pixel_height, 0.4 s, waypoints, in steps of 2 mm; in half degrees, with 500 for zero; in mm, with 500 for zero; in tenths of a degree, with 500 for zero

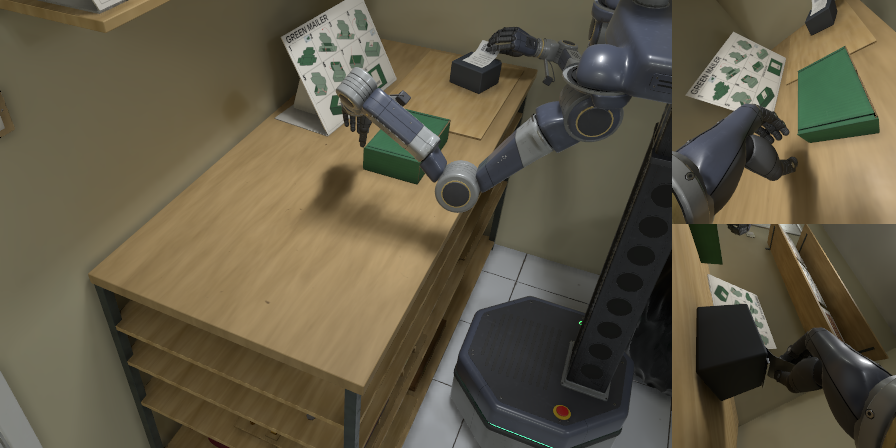R 502 832 1897, -87 27 42, -48 -67 -57, 0, tips 16 39 124, 21 52 126, 4 51 125, -12 49 122, -28 51 109. L 70 803 1317, 1 99 10, -8 10 -99, 37, tips 15 -21 124, 21 -73 125, 4 -73 125, -12 -74 122, -28 -75 109. Base. Camera 1762, 0 64 77, 100 0 0

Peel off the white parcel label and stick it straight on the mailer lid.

R492037483500500500500t502523490i498485494m500493497r500499500l500499500 L362134480500500500501t500501501i500500500m500500500r500500500l500500500 B500500500
